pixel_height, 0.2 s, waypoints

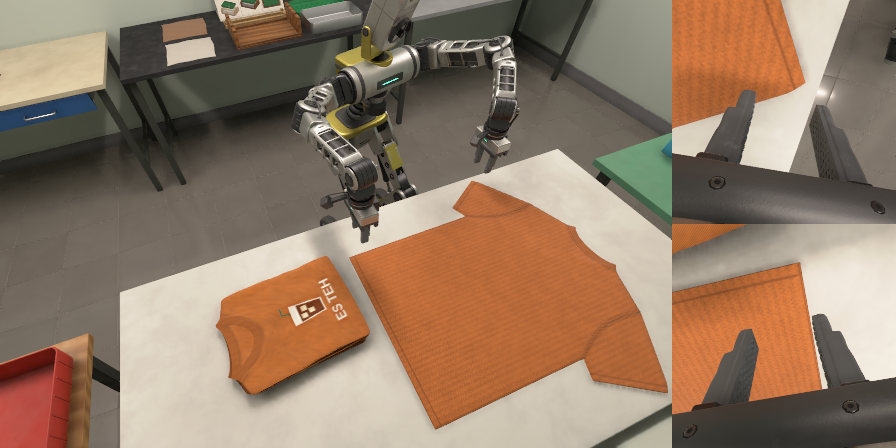R 35 760 590, 0 100 0, -37 0 93, 45. L 452 807 893, 0 100 0, -37 0 93, 45. Base. Camera 912, -3 78 63, 100 4 0

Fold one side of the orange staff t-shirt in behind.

R359237121 L481168086500500500500
